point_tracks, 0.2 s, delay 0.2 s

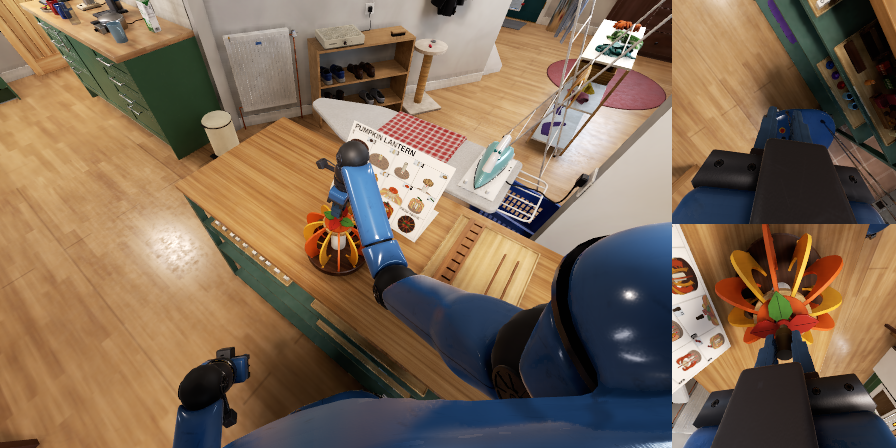R 7 -44 858, -15 52 84, -50 70 -52, 24. L -252 355 724, -5 26 96, 99 -10 8, 22. Base. Camera 1741, 0 -60 -80
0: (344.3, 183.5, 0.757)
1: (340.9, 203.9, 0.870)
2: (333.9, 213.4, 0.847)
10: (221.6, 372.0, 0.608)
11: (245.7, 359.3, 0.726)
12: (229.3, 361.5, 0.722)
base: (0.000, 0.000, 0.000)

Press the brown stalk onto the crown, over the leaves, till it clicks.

0: (344.1, 186.9, 0.767)
1: (338.9, 209.2, 0.873)
2: (335.7, 213.5, 0.862)
10: (221.5, 372.1, 0.608)
11: (245.6, 359.4, 0.725)
12: (229.2, 361.6, 0.722)
